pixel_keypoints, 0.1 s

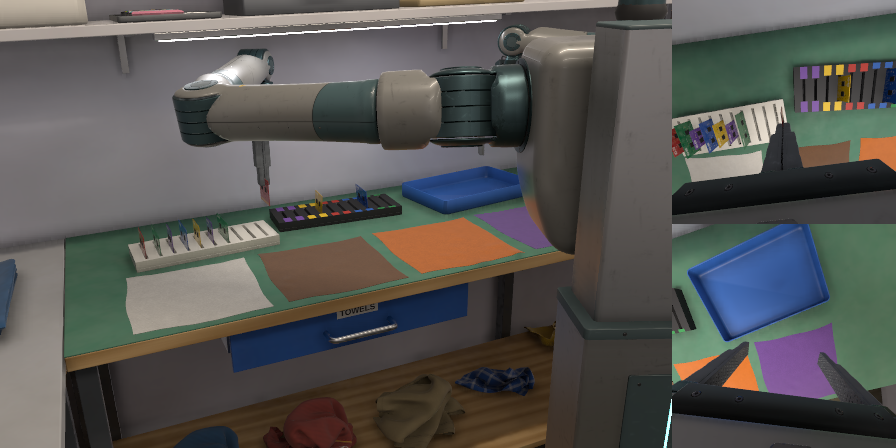R 430 -186 1562, 4 94 34, 100 -3 -5, 128. L -168 -103 1463, 4 94 34, 92 -17 36, 0. Base. Camera 534, -4 -94 -34

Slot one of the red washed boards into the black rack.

R674314500641388500701385500 L449350526455425524450425526 B500500500
